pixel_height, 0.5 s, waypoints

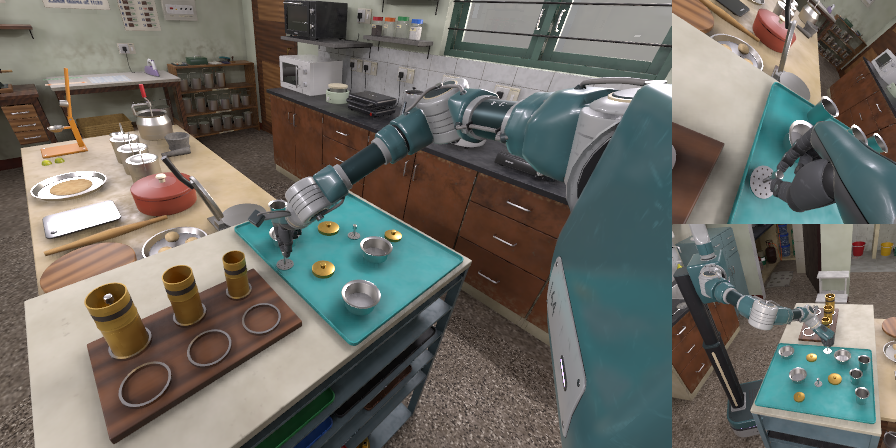R -106 505 624, 0 100 0, -49 0 87, 1, tips 15 36 124, 16 59 125, 7 44 73, -10 41 65, -21 39 59. Base. Camera 559, 3 56 83, 100 -5 0

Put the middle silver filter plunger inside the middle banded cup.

R281229120499500500499t501509498i501493498m500500494r500500494l501501496 B500500500
